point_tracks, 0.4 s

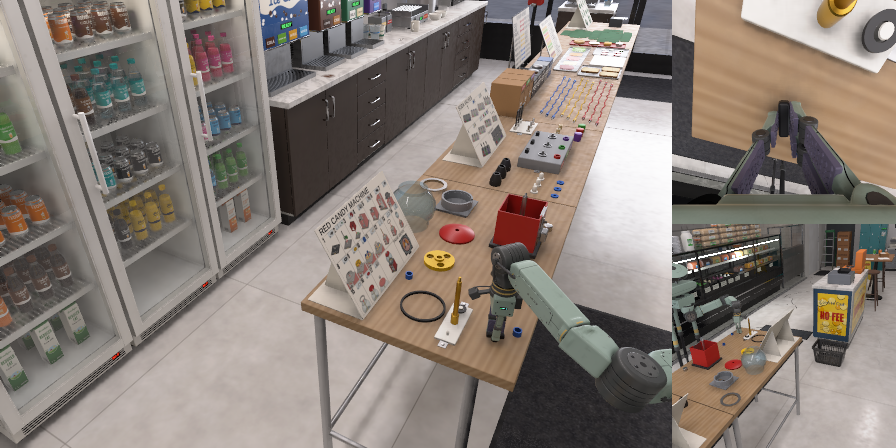R 431 291 1337, 3 85 53, 20 -53 83, 13. Base. Camera 998, -3 -85 -53
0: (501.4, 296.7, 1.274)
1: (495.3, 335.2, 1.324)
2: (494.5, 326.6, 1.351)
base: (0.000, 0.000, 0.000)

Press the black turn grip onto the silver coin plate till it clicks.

0: (504.0, 292.1, 1.270)
1: (496.5, 329.0, 1.327)
2: (496.2, 323.8, 1.343)
